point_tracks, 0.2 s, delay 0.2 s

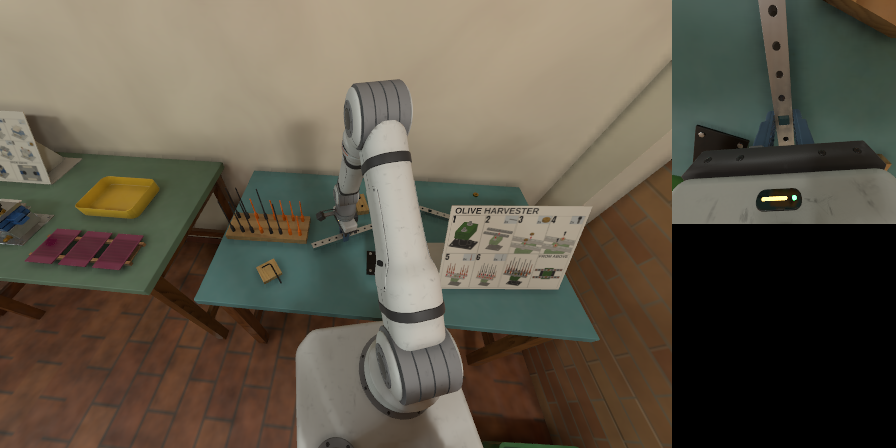R 31 43 936, 0 61 79, -37 -73 57, 24. Base. Camera 807, 0 -62 -79
0: (344.1, 214.2, 0.841)
1: (345.3, 238.7, 0.923)
2: (340.8, 230.0, 0.948)
base: (0.000, 0.000, 0.000)

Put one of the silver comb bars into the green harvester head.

0: (352.3, 195.5, 0.747)
1: (351.5, 222.2, 0.836)
2: (349.4, 217.6, 0.848)
